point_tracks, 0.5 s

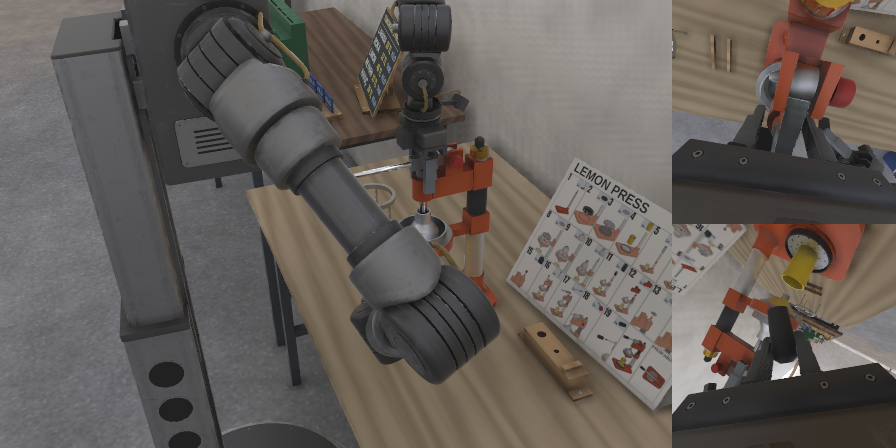R 128 75 1268, 20 -23 95, -71 63 31, 28. L 161 -83 1322, 7 84 54, 31 50 -81, 50. Base. Camera 973, -6 -84 -54
0: (398.5, 286.5, 1.153)
1: (416.5, 256.8, 1.260)
2: (396.5, 273.3, 1.275)
10: (421.5, 119.6, 1.257)
11: (429.3, 187.2, 1.294)
12: (414.0, 170.4, 1.351)
base: (0.000, 0.000, 0.000)

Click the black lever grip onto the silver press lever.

0: (342.8, 261.5, 1.134)
1: (361.4, 228.1, 1.237)
2: (356.5, 237.2, 1.246)
10: (421.5, 119.5, 1.257)
11: (429.2, 187.1, 1.294)
12: (414.0, 170.3, 1.351)
